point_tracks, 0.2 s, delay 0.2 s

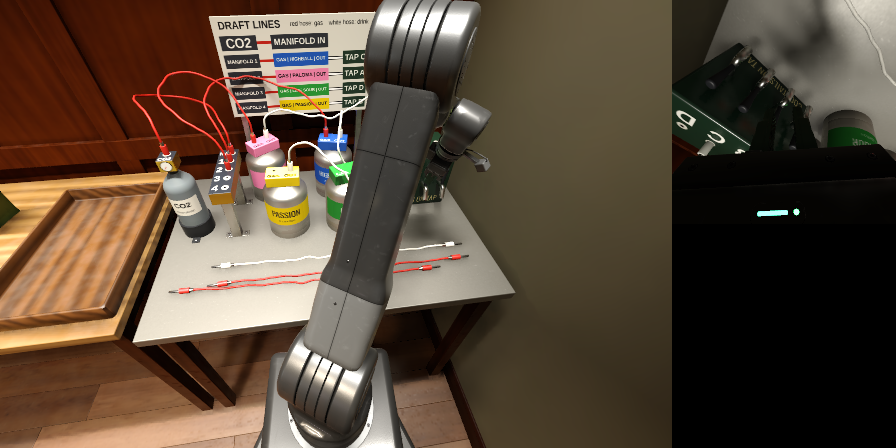R 273 -137 835, -6 37 93, -55 76 -34, 20. Base. Head -2 45. Camera 697, 0 -71 -71
0: (446.8, 150.6, 0.724)
1: (432.5, 170.7, 0.842)
2: (426.4, 180.6, 0.828)
base: (0.000, 0.000, 0.000)
head: (-0.043, 0.786)

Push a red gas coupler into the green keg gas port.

0: (438.0, 164.5, 0.723)
1: (432.5, 186.2, 0.835)
2: (428.9, 197.3, 0.819)
